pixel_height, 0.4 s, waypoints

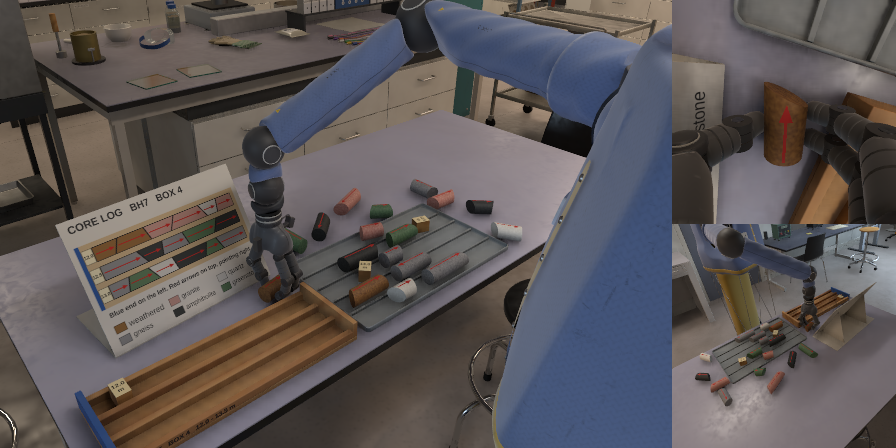R -150 828 1112, 1 100 0, 80 0 -60, 36, tips 0 -29 176, 15 29 178, -15 30 178. Base. Camera 857, 0 51 86, 100 0 0

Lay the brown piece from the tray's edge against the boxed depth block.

R271269076500500500485t500529488i500475492m500478492 B500500500
